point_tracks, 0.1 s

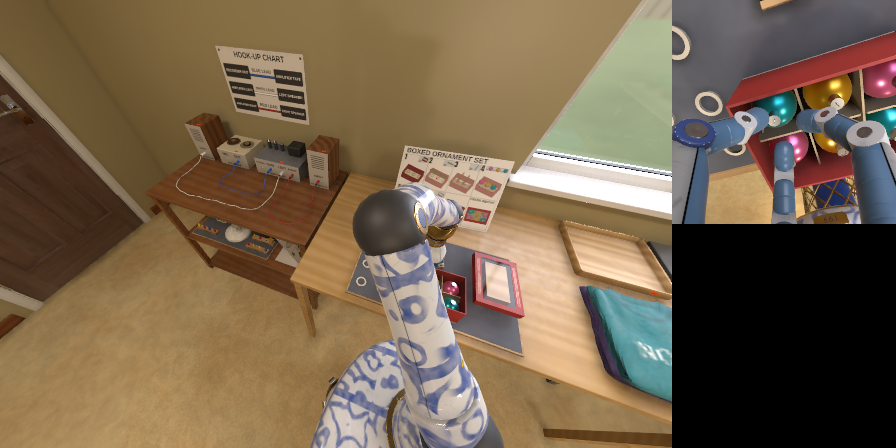R 279 145 739, 3 68 73, 38 67 -63, 26, tips 0 -23 147, 17 10 146, -18 10 146. Base. Camera 760, 0 -66 -75
0: (430.0, 245.0, 0.651)
1: (415.4, 261.6, 0.753)
2: (424.1, 272.8, 0.724)
3: (0.000, -0.023, 0.147)
4: (0.017, 0.010, 0.146)
5: (-0.018, 0.010, 0.146)
base: (0.000, 0.000, 0.000)

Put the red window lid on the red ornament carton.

0: (443.3, 244.0, 0.646)
1: (427.0, 260.2, 0.750)
2: (435.7, 272.9, 0.717)
3: (0.000, -0.024, 0.147)
4: (0.020, 0.011, 0.147)
5: (-0.021, 0.012, 0.147)
